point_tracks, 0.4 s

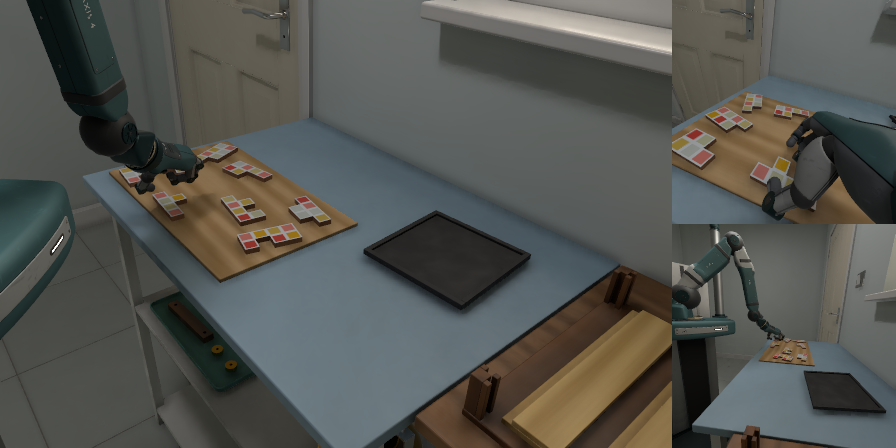R -308 -71 1016, -32 53 79, 80 -29 52, 34, tips 15 13 110, 15 81 111, 6 44 74. Base. Camera 518, 2 -86 -52
0: (173.4, 142.6, 0.922)
1: (153.3, 188.4, 1.002)
2: (181.3, 180.8, 1.031)
3: (0.015, 0.013, 0.110)
4: (0.015, 0.081, 0.111)
5: (0.006, 0.044, 0.074)
base: (0.000, 0.000, 0.000)

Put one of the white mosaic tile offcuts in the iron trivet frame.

0: (174.6, 156.2, 0.930)
1: (154.2, 198.2, 1.013)
2: (182.6, 190.7, 1.040)
5: (0.006, 0.044, 0.075)
